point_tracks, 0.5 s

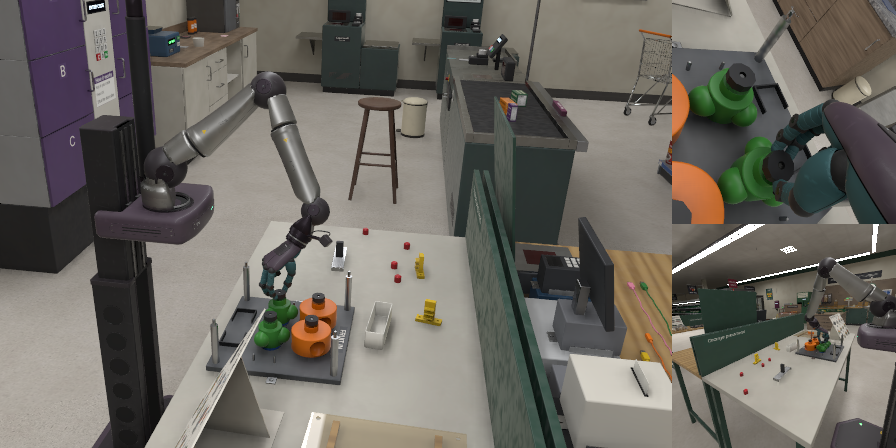R -150 182 1696, -4 91 40, -84 19 -50, 22, tips 7 28 123, 24 64 125, 7 66 125, -10 42 56, -22 42 51. Base. Camera 964, 4 -91 -40
0: (278.7, 250.8, 1.647)
1: (285.4, 289.3, 1.706)
2: (271.5, 293.1, 1.685)
3: (0.007, 0.028, 0.123)
4: (0.024, 0.064, 0.125)
5: (0.007, 0.066, 0.125)
6: (-0.010, 0.042, 0.056)
7: (-0.022, 0.042, 0.051)
base: (0.000, 0.000, 0.000)

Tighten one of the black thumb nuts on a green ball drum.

0: (278.8, 250.7, 1.647)
1: (283.8, 291.0, 1.697)
2: (273.9, 291.2, 1.694)
3: (0.029, 0.056, 0.113)
4: (0.021, 0.050, 0.120)
5: (0.005, 0.050, 0.118)
6: (-0.011, 0.042, 0.057)
7: (-0.021, 0.041, 0.052)
